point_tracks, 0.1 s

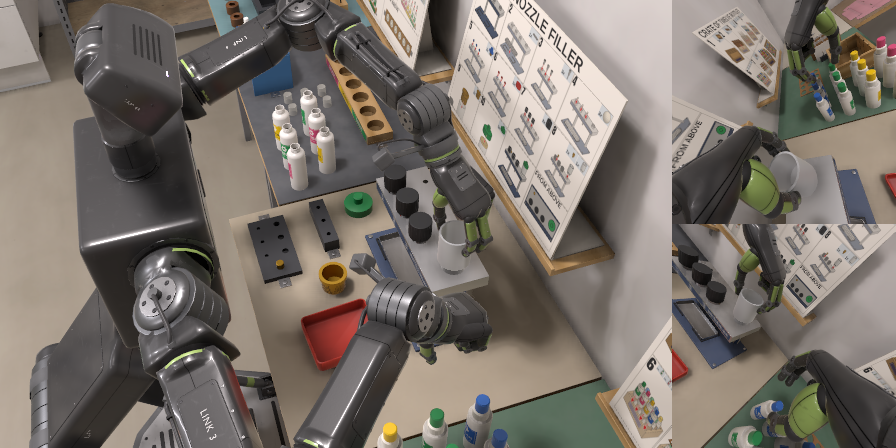R 161 175 1040, 5 67 74, 81 -46 37, 45, tips 15 17 124, 24 77 125, 7 77 125, -10 40 65, -21 39 59. L 198 21 1189, 5 67 74, -64 -55 54, 49, tips 14 -14 124, 24 -78 126, 6 -78 125, -10 -41 64, -21 -40 57. Base. Camera 1151, -5 -67 -74
0: (452.9, 294.3, 0.951)
1: (429.6, 356.2, 1.028)
2: (463.3, 332.8, 1.052)
3: (0.015, 0.017, 0.124)
4: (0.024, 0.077, 0.125)
5: (0.007, 0.077, 0.125)
6: (-0.010, 0.040, 0.065)
7: (-0.021, 0.039, 0.059)
10: (461.3, 184.0, 1.100)
11: (440.4, 223.9, 1.207)
12: (470.7, 247.4, 1.170)
13: (0.014, -0.014, 0.124)
14: (0.024, -0.078, 0.126)
15: (0.006, -0.078, 0.125)
16: (-0.010, -0.041, 0.064)
17: (-0.021, -0.040, 0.057)
base: (0.000, 0.000, 0.000)

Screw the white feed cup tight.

0: (453.3, 294.5, 0.951)
1: (429.9, 356.4, 1.028)
2: (463.8, 332.8, 1.052)
6: (-0.010, 0.040, 0.066)
10: (462.1, 183.8, 1.099)
11: (447.8, 224.7, 1.205)
12: (464.0, 246.5, 1.171)
13: (0.017, -0.044, 0.118)
14: (0.022, -0.060, 0.123)
15: (0.006, -0.061, 0.121)
16: (-0.010, -0.041, 0.061)
17: (-0.021, -0.040, 0.056)
